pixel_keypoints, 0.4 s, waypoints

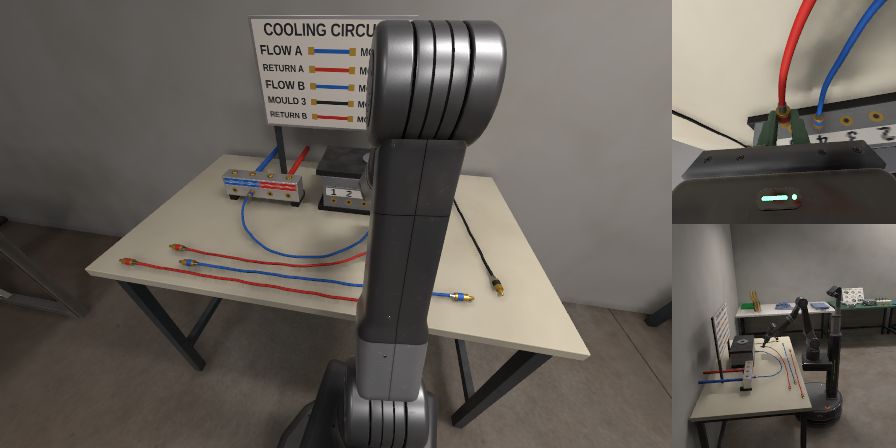R 188 -23 794, 16 36 92, -94 -21 25, 17. Base. Camera 571, 0 -77 -64

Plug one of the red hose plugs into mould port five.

R563465542561490542555488534
